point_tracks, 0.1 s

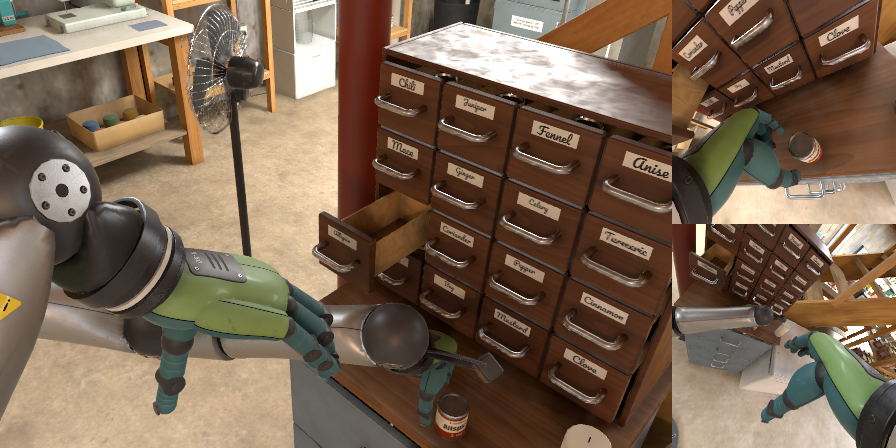R -74 114 465, 0 83 56, 88 -26 39, 96, tips 15 -12 123, 21 106 124, 4 106 125, -13 107 122, -28 104 102. L 141 242 844, 7 85 52, -46 49 -74, 43, tips 14 -7 124, 15 -86 125, 6 -44 75, -10 -40 66, -21 -39 60. Camera 720, 0 -83 -56
0: (224.5, 244.5, 0.398)
1: (165.7, 397.8, 0.442)
2: (307.4, 344.1, 0.488)
3: (0.015, -0.012, 0.123)
4: (0.021, 0.106, 0.124)
5: (0.004, 0.106, 0.125)
6: (-0.013, 0.107, 0.122)
7: (-0.028, 0.104, 0.102)
10: (437.1, 330.8, 0.781)
11: (427.4, 411.4, 0.821)
12: (442.3, 380.0, 0.867)
13: (0.014, -0.007, 0.124)
14: (0.015, -0.086, 0.125)
15: (0.006, -0.044, 0.075)
16: (-0.010, -0.040, 0.066)
17: (-0.021, -0.039, 0.060)

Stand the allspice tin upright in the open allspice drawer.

0: (224.7, 244.8, 0.398)
1: (165.8, 398.0, 0.442)
2: (307.5, 344.3, 0.488)
10: (451.4, 337.3, 0.771)
11: (440.8, 417.7, 0.812)
12: (455.3, 387.5, 0.856)
13: (0.015, -0.011, 0.124)
14: (0.015, -0.083, 0.125)
16: (-0.010, -0.040, 0.067)
17: (-0.021, -0.038, 0.060)
